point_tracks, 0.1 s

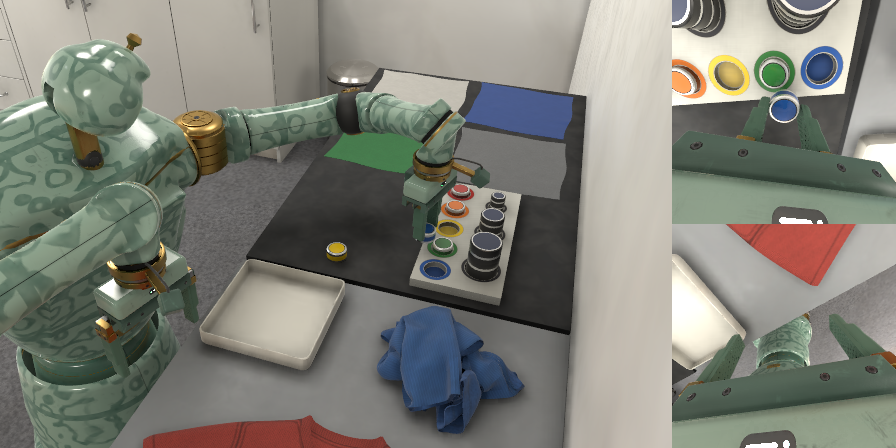R -242 156 848, 0 79 61, -60 49 -63, 110. L 165 6 1148, 0 79 62, -60 49 -63, 37. Base. Camera 1553, 0 -79 -61
0: (139.5, 272.1, 0.775)
1: (192.4, 310.3, 0.889)
2: (117.3, 368.3, 0.807)
10: (431.0, 171.3, 1.074)
11: (416.7, 233.8, 1.130)
12: (432.5, 218.5, 1.166)
base: (0.000, 0.000, 0.000)

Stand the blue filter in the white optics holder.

0: (139.4, 272.0, 0.775)
1: (192.3, 310.2, 0.889)
2: (117.3, 368.2, 0.807)
10: (438.7, 183.4, 1.046)
11: (424.4, 246.7, 1.102)
12: (439.6, 231.3, 1.137)
